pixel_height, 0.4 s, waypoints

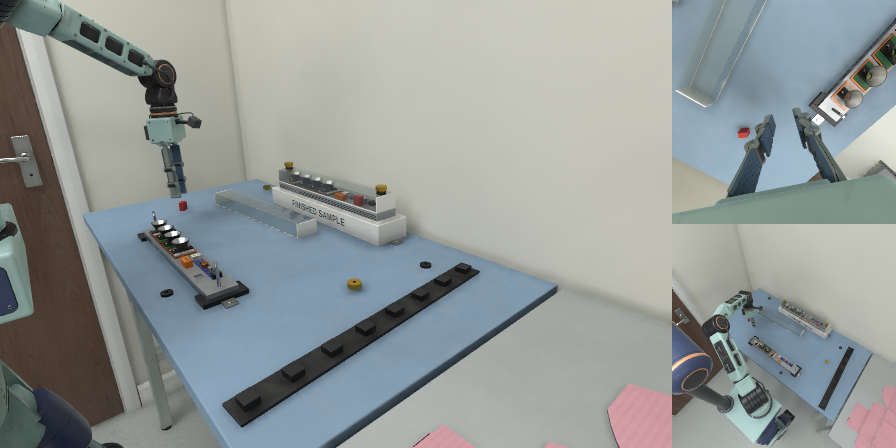R -429 260 1041, 1 100 -1, 3 -1 -100, 34. Base. Camera 355, -2 34 94, 100 4 0

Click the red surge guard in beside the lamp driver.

R178183083502519500500
